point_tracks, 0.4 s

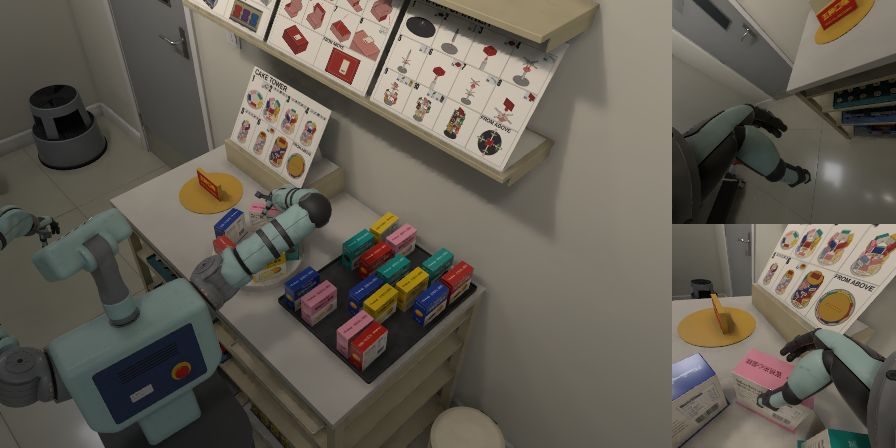R -235 -56 1920, -55 53 65, 20 -67 71, 61, tips 13 2 105, 18 75 106, 3 76 106. L -873 49 1755, -3 71 71, 0 71 -71, 60, tips 12 -3 105, 17 -76 105, 4 -75 105. Base. Camera 1417, 1 -72 -69
0: (282.6, 186.1, 1.842)
1: (261.5, 214.3, 1.891)
2: (268.5, 198.7, 1.949)
3: (0.013, 0.002, 0.105)
4: (0.018, 0.075, 0.106)
5: (0.003, 0.076, 0.106)
10: (37.5, 210.6, 1.670)
11: (46.0, 248.5, 1.727)
12: (55.4, 229.4, 1.783)
13: (0.012, -0.003, 0.105)
14: (0.017, -0.076, 0.105)
15: (0.004, -0.075, 0.105)
base: (0.000, 0.000, 0.000)

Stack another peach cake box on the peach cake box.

0: (281.6, 178.4, 1.819)
1: (260.3, 207.1, 1.868)
2: (267.3, 191.6, 1.926)
3: (0.013, 0.003, 0.105)
4: (0.018, 0.076, 0.106)
10: (37.4, 210.7, 1.670)
11: (46.0, 248.5, 1.726)
12: (55.3, 229.4, 1.783)
13: (0.013, -0.002, 0.105)
